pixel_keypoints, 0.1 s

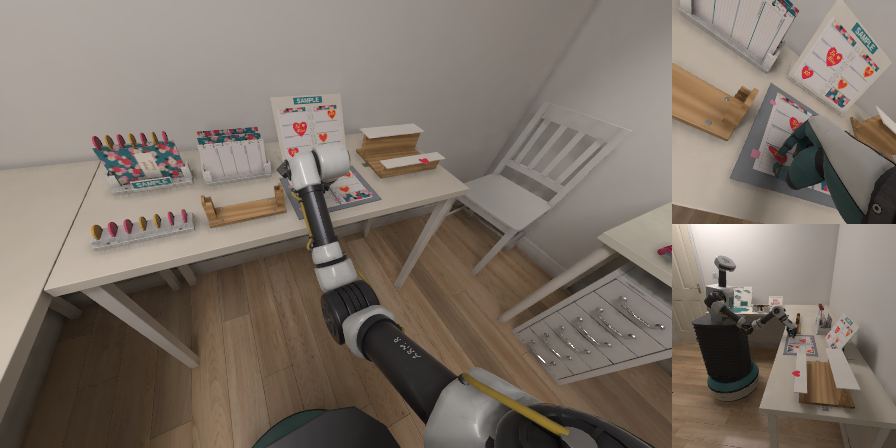R -68 -69 704, -9 71 70, -26 -70 67, 5, tips 15 34 124, 15 62 125, 7 44 72, -10 40 64, -21 40 58. Base. Head -26 34. Camera 1262, 9 -70 -71

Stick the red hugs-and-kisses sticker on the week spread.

R478415503478473495476463505t500498500i500501500m500500502r500500501l500500501 E501500
